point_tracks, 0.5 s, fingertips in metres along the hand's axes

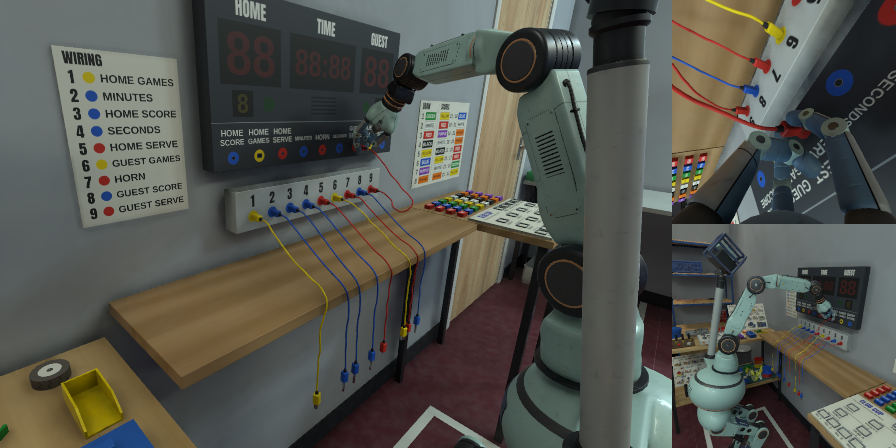R 80 -221 1103, -45 64 63, -57 -74 35, 21, tips 0 28 100, 12 4 146, -14 4 146. Base. Camera 1262, 5 -95 -32
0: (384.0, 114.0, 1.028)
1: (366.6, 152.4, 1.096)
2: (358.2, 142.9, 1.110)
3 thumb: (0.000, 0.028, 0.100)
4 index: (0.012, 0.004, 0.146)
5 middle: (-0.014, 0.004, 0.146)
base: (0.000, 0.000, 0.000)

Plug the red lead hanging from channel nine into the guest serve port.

0: (383.0, 114.1, 1.030)
1: (364.1, 150.6, 1.101)
2: (358.8, 144.6, 1.110)
4 index: (0.001, 0.003, 0.140)
5 middle: (-0.002, 0.003, 0.142)
